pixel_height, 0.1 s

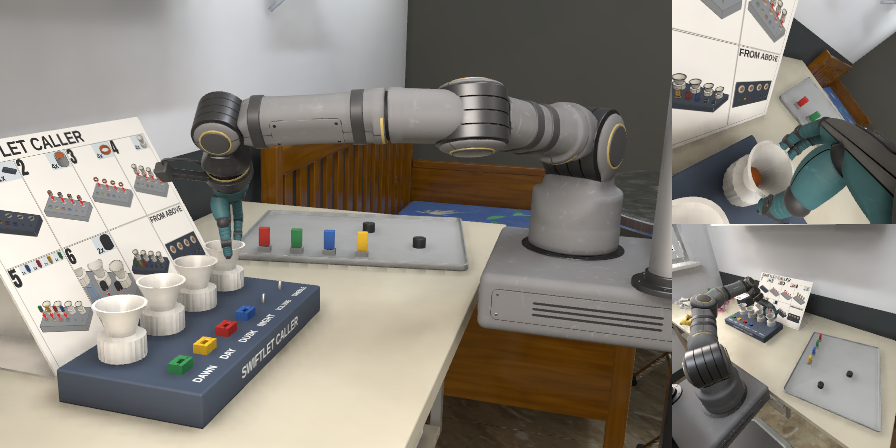R -152 290 1029, 0 100 1, 3 -1 100, 49, tips 8 8 104, 20 70 106, 5 68 105. Base. Camera 395, 0 24 97, 100 -1 0

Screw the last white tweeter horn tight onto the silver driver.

R226242106499505500498t499500500i501500500m500501500 B500500500
